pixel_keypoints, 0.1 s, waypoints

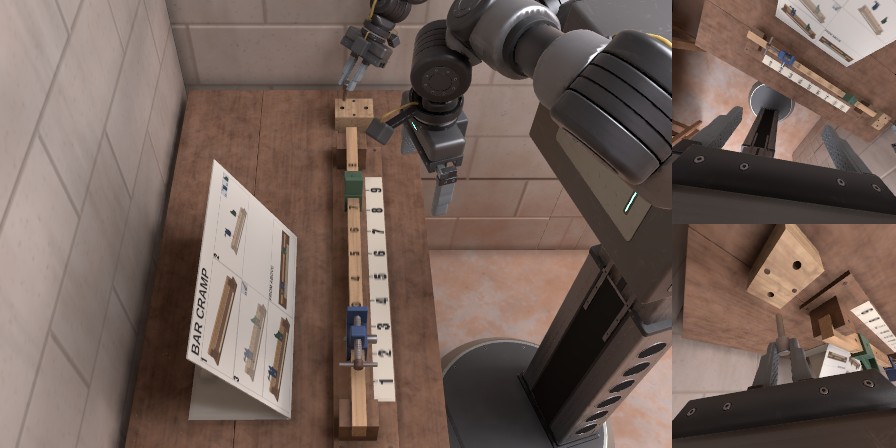R 27 -338 1633, -47 80 37, 76 58 -28, 16. L 125 -69 976, 0 60 80, -30 -77 57, 110. Base. Camera 1251, 1 -60 -80

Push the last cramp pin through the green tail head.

R547231480514292477522300484 L596336500 B500500500
